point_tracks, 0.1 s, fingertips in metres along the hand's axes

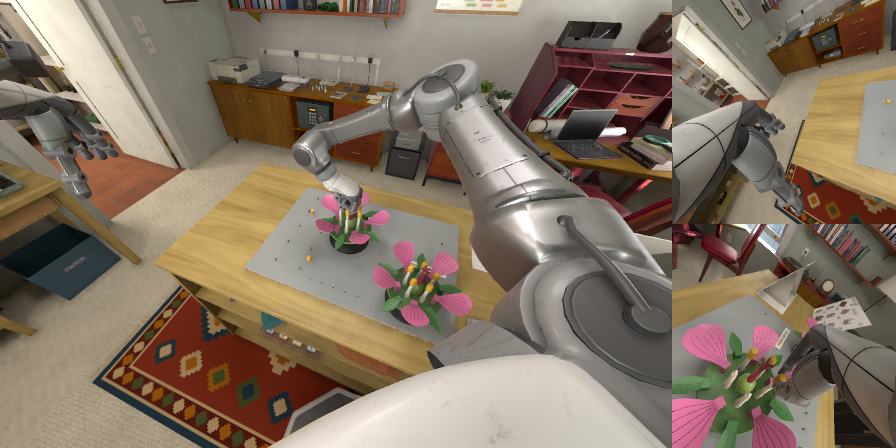R 37 -41 728, 1 68 73, 95 22 -22, 2, tips 16 37 134, 17 62 135, 7 49 67, -11 47 60. L -397 -92 372, 0 68 73, 42 66 -62, 104, tips 9 10 133, 25 -112 135, 6 -113 135, -11 -113 131. Base. Head -25 47. Camera 694, 0 -68 -73
0: (347.7, 180.0, 0.640)
1: (343.2, 209.6, 0.731)
2: (349.6, 211.0, 0.726)
3 thumb: (0.016, 0.037, 0.134)
4 index: (0.017, 0.062, 0.135)
5 middle: (0.007, 0.049, 0.067)
6 ring: (-0.011, 0.047, 0.060)
10: (22.6, 85.9, 0.285)
11: (86.1, 188.6, 0.334)
12: (104.2, 150.2, 0.411)
13 thumb: (0.009, 0.010, 0.133)
14 index: (0.025, -0.112, 0.135)
15 middle: (0.006, -0.113, 0.135)
16 ring: (-0.011, -0.113, 0.131)
base: (0.000, 0.000, 0.000)
head: (-0.432, 0.818)

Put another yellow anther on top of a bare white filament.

0: (348.1, 180.7, 0.641)
1: (343.8, 210.3, 0.731)
2: (349.7, 211.5, 0.727)
3 thumb: (0.020, 0.067, 0.121)
4 index: (0.023, 0.034, 0.121)
5 middle: (0.007, 0.049, 0.068)
6 ring: (-0.011, 0.046, 0.060)
10: (22.5, 85.9, 0.284)
11: (86.0, 188.7, 0.334)
12: (104.1, 150.2, 0.410)
head: (-0.433, 0.818)
